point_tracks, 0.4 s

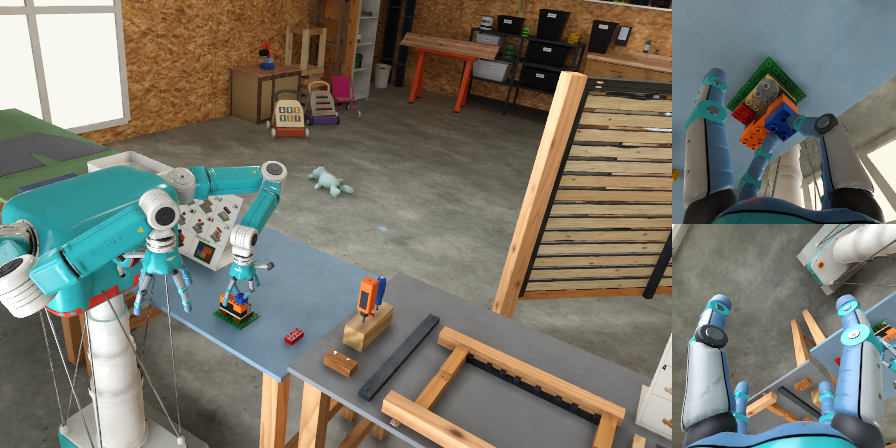R -384 159 1163, -10 89 45, 53 -34 78, 126, tips 0 -73 123, 72 0 123, 0 72 123, -72 0 123. L -311 229 1713, -11 88 45, 82 34 -46, 18, tips 0 14 123, 76 0 122, 0 -17 123, -75 0 122. Base. Camera 1129, 10 -89 -45
0: (160.8, 247.7, 1.109)
1: (136.7, 309.2, 1.107)
2: (188.0, 280.1, 1.220)
3: (0.000, -0.073, 0.123)
4: (0.072, 0.000, 0.123)
5: (0.000, 0.072, 0.123)
6: (-0.072, 0.000, 0.123)
10: (242.1, 261.5, 1.659)
11: (245.2, 294.8, 1.704)
12: (236.7, 290.1, 1.722)
13: (0.000, 0.014, 0.123)
14: (0.076, 0.000, 0.122)
15: (0.000, -0.017, 0.123)
16: (-0.075, 0.000, 0.122)
base: (0.000, 0.000, 0.000)

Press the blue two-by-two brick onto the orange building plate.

0: (160.8, 247.6, 1.109)
1: (136.7, 309.1, 1.107)
2: (187.9, 280.0, 1.220)
10: (240.8, 262.9, 1.663)
11: (242.6, 295.1, 1.712)
12: (237.3, 292.3, 1.723)
13: (0.000, 0.005, 0.118)
15: (0.000, -0.003, 0.117)
